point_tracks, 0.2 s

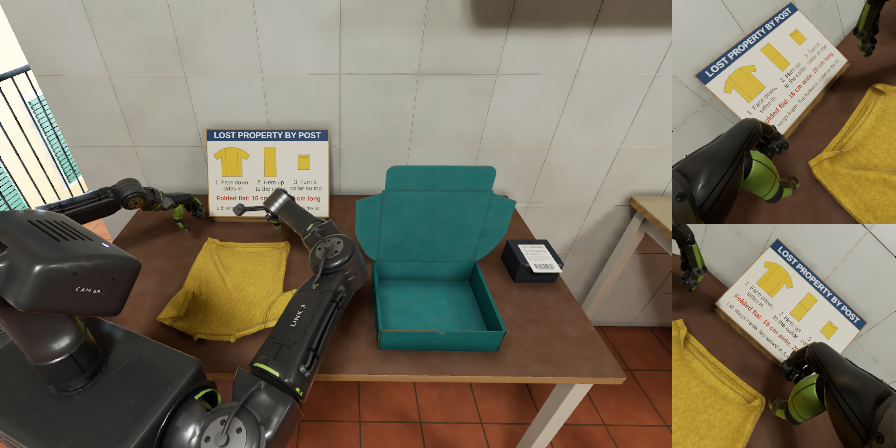R -175 -4 1109, -4 63 78, -15 -77 61, 34, tips 15 22 124, 21 71 126, 4 71 125, -12 72 122, -27 74 109. L -442 -7 1146, 17 71 68, -42 68 -60, 43, tips 15 -18 124, 21 -76 125, 4 -76 125, -13 -77 121, -28 -78 109. Base. Camera 1572, -1 -80 -60
0: (273.3, 194.2, 1.015)
1: (277.4, 228.6, 1.092)
2: (276.4, 214.8, 1.125)
3: (0.015, 0.022, 0.124)
4: (0.021, 0.071, 0.126)
5: (0.004, 0.071, 0.125)
6: (-0.012, 0.072, 0.122)
7: (-0.027, 0.074, 0.109)
10: (174.8, 191.0, 1.065)
11: (185.9, 227.7, 1.128)
12: (199.2, 214.0, 1.165)
13: (0.015, -0.018, 0.124)
14: (0.021, -0.076, 0.125)
15: (0.004, -0.076, 0.125)
16: (-0.013, -0.077, 0.121)
17: (-0.028, -0.078, 0.109)
base: (0.000, 0.000, 0.000)

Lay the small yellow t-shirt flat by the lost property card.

0: (274.1, 194.8, 1.011)
1: (278.1, 229.6, 1.087)
2: (277.0, 215.8, 1.120)
3: (0.015, 0.023, 0.124)
10: (176.3, 191.9, 1.066)
11: (187.5, 228.4, 1.129)
12: (200.8, 214.7, 1.167)
16: (-0.012, -0.076, 0.121)
